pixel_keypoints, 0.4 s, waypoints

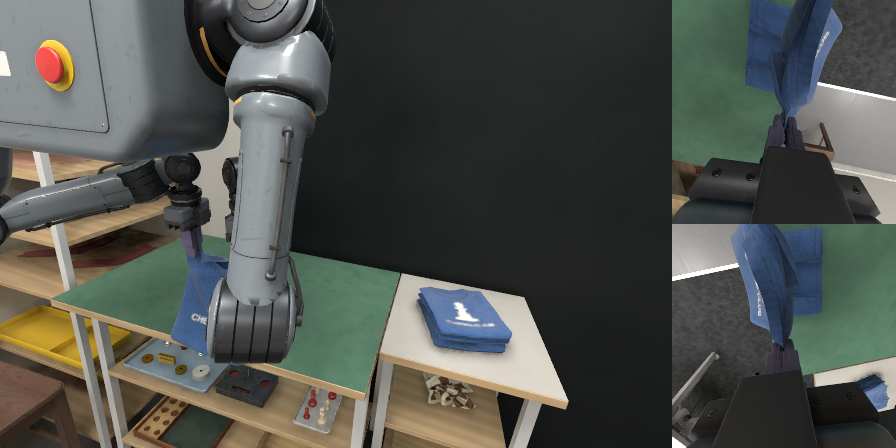R -192 90 750, -4 91 41, 31 -38 87, 4. L -340 64 796, -4 91 40, -30 37 -88, 7. Base. Camera 571, 7 -94 -33

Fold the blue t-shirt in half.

R427497589425569574428564566 L370481578370550565375547556
